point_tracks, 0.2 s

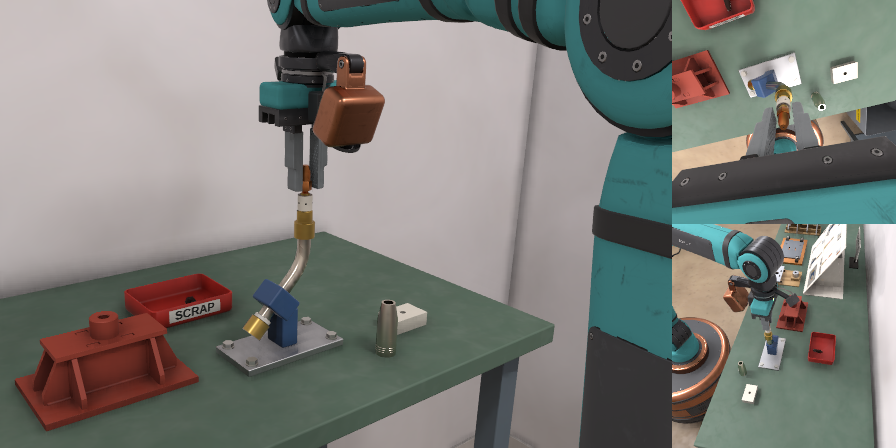R -38 -56 867, -3 96 29, 80 -15 58, 22. Camera 1222, 3 -96 -29
0: (306.7, 81.8, 0.833)
1: (291.0, 180.5, 0.855)
2: (318.3, 176.8, 0.879)

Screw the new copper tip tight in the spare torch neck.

0: (306.9, 82.0, 0.833)
1: (294.7, 181.5, 0.851)
2: (315.1, 176.1, 0.884)
